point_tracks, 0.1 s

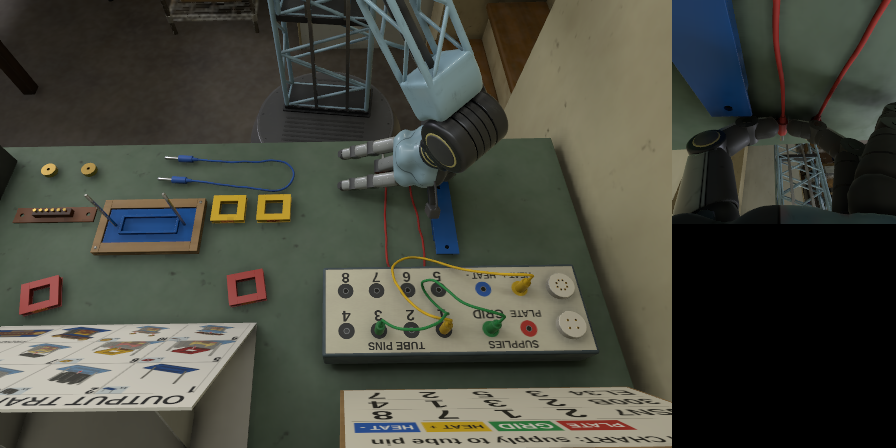R 139 -101 819, -10 7 99, -99 -1 -10, 9, tips 0 -19 158, 30 125 157, 0 13 159, -30 124 158. Camera 678, -2 -48 -88
0: (424.8, 157.6, 0.700)
1: (412.9, 171.5, 0.820)
2: (398.3, 171.2, 0.817)
3: (0.000, -0.019, 0.158)
4: (0.030, 0.125, 0.157)
5: (0.000, 0.013, 0.159)
6: (-0.030, 0.124, 0.158)

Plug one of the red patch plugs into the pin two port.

0: (424.1, 158.1, 0.702)
1: (411.2, 171.8, 0.822)
2: (399.4, 171.6, 0.820)
3: (0.000, -0.018, 0.158)
5: (0.000, 0.012, 0.160)
6: (-0.030, 0.125, 0.157)
